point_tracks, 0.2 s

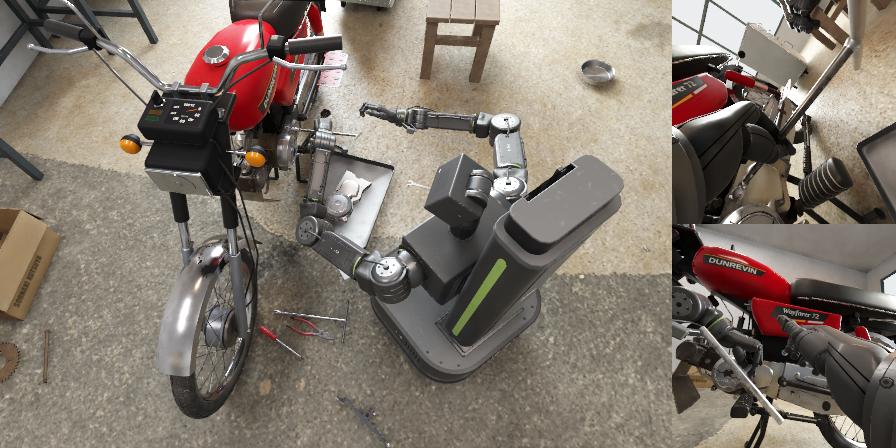R 102 -362 1519, -85 45 27, -53 -73 -43, 0, tips 54 81 67, 20 67 88, 4 71 93, -11 66 89, -26 58 76. L -43 -329 1549, -17 12 98, -14 98 -15, 0, tips 7 -40 102, 16 -31 101, 5 -39 52, -8 -36 47, -19 -35 43. Base. Camera 1551, -7 -47 -88
0: (393.0, 104.6, 1.486)
1: (364.8, 124.5, 1.523)
2: (362.0, 119.9, 1.515)
3: (0.054, 0.081, 0.067)
4: (0.020, 0.067, 0.088)
5: (0.004, 0.071, 0.093)
6: (-0.011, 0.066, 0.089)
7: (-0.026, 0.058, 0.076)
10: (328.2, 121.4, 1.431)
11: (322.7, 135.7, 1.547)
12: (323.5, 130.5, 1.550)
13: (0.007, -0.040, 0.102)
14: (0.016, -0.031, 0.101)
15: (0.005, -0.039, 0.052)
16: (-0.008, -0.036, 0.047)
17: (-0.019, -0.035, 0.043)
base: (0.000, 0.000, 0.000)

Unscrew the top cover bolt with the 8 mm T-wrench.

0: (387.8, 109.6, 1.503)
1: (359.5, 129.1, 1.531)
2: (356.8, 124.3, 1.524)
3: (0.055, 0.080, 0.067)
6: (-0.011, 0.065, 0.089)
10: (328.2, 121.3, 1.430)
11: (322.7, 135.6, 1.546)
12: (323.5, 130.4, 1.549)
13: (0.022, -0.082, 0.065)
14: (0.026, -0.001, 0.069)
15: (0.005, -0.038, 0.054)
16: (-0.009, -0.035, 0.048)
17: (-0.018, -0.035, 0.044)
